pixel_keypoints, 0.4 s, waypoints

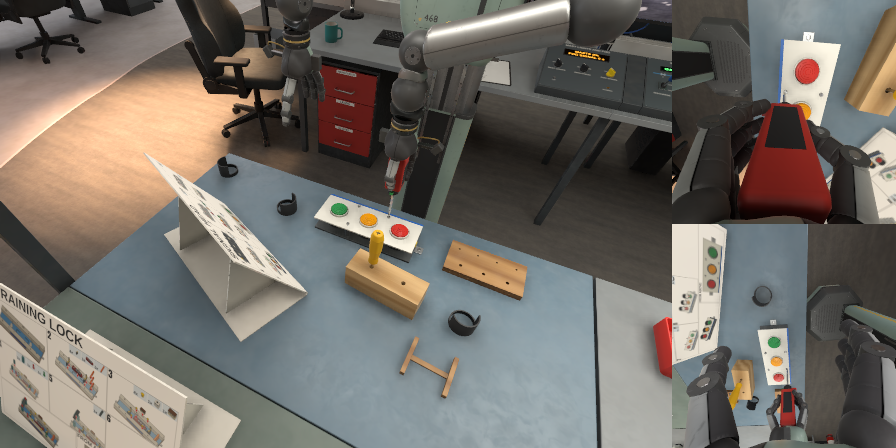R -89 -300 882, -2 68 73, 43 -65 62, 126, tips 0 -73 145, 23 71 147, 0 71 147, -23 71 147. L 152 -117 894, -1 67 74, -44 67 -60, 35, tips 0 27 144, 23 -24 146, 0 -26 146, -23 -22 146. Base. Camera 759, 2 -68 -73

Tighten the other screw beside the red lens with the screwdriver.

R461250500449342500478304500t500500500i500500500m500500500r500500500 L564378509555442513560429503t500463482i500522493m500523492r500520493 B500500500
